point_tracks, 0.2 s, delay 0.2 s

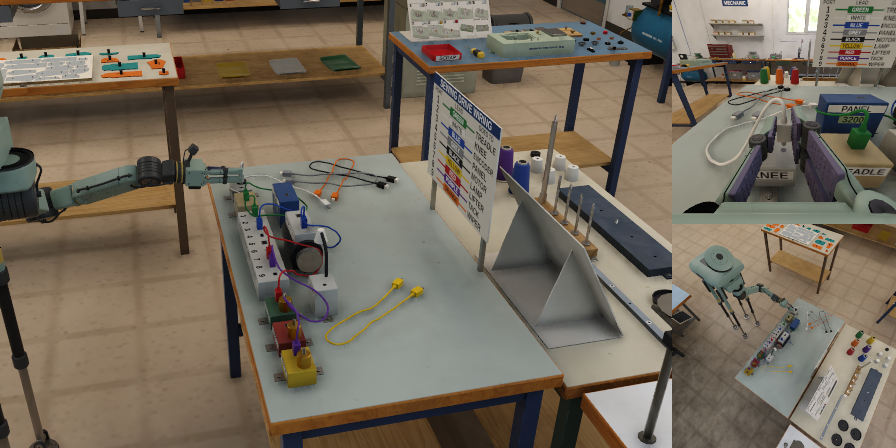R -293 -149 2259, 96 0 29, 25 47 -85, 18. Base. Camera 1060, 1 -87 -49
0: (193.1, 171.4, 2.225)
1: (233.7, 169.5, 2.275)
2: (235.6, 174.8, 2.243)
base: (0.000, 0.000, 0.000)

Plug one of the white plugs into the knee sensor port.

0: (193.3, 175.0, 2.231)
1: (234.0, 173.4, 2.277)
2: (235.4, 177.4, 2.254)
